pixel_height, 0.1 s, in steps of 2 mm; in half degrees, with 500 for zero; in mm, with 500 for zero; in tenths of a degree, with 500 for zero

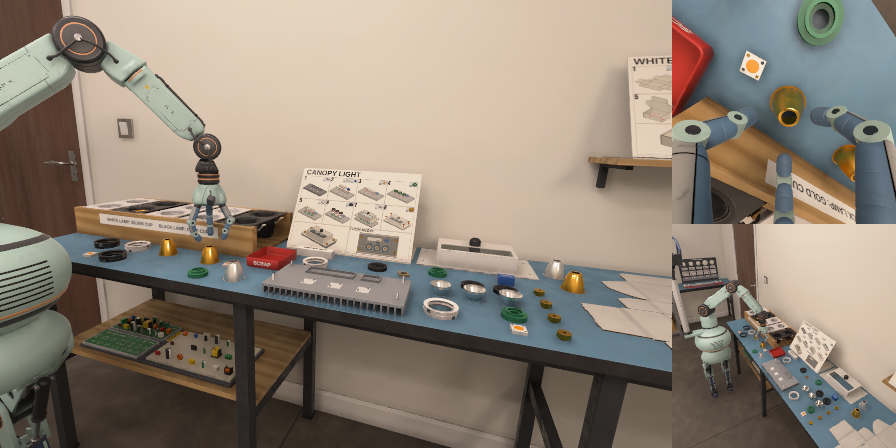R -359 267 996, -1 100 1, -99 -1 14, 61, tips 0 -39 146, 33 19 147, -33 19 147. Base. Camera 1150, 1 22 98, 100 -3 0

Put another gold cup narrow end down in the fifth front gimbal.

R209237435500500500499t500500500i500500500m501499500 B500500500
